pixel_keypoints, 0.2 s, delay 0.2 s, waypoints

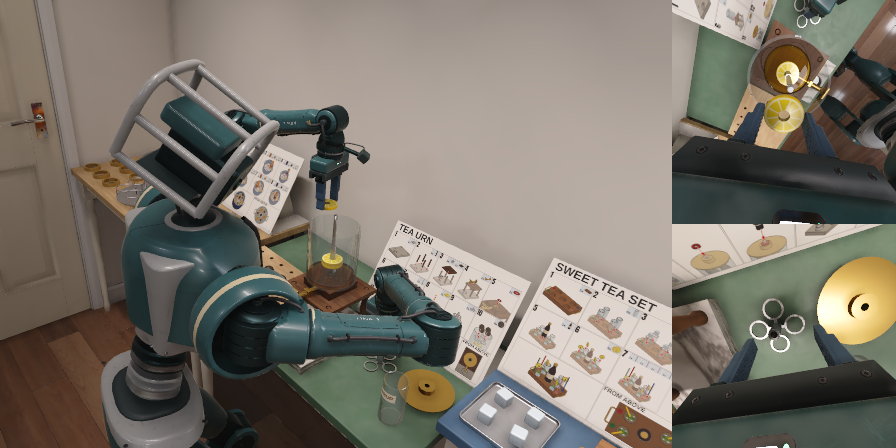R 131 302 1260, 3 84 54, 68 38 -62, 80. L -22 -59 1249, -7 89 45, -52 36 -78, 53. Base. Camera 907, 7 -89 -45

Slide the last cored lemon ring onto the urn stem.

R552622500 L502405491492478494506465489 B500500500
